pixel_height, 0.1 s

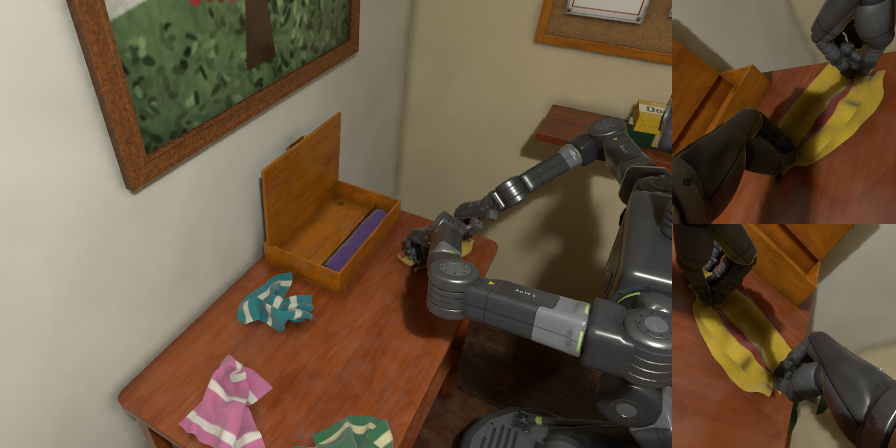R 393 967 1166, 0 100 0, -84 0 55, 0, tips 15 34 124, 20 50 125, 4 48 125, -12 47 122, -28 49 109. L 260 966 1062, 0 100 1, 32 1 -95, 0, tips 16 -34 125, 24 -48 125, 4 -49 126, -13 -48 122, -28 -49 110. Camera 982, 0 62 78, 100 0 0

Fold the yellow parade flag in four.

R462235012500500500500t502524491i500488495m500493497r500501500l500501500 L423259010500500500501t502472489i495513494m500508496r500501500l500500500
